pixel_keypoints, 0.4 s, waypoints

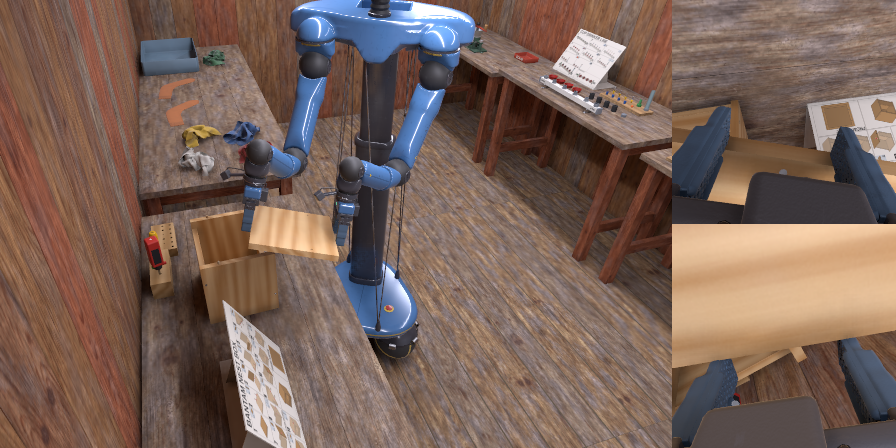R -273 -7 1535, -22 91 36, 10 39 -92, 80. L 7 38 1586, -18 91 37, 10 39 -91, 80. Base. Camera 1300, 2 -80 -60

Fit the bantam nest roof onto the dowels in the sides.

R393447515392489519392511523 L480452522478512531474493522 B500500500
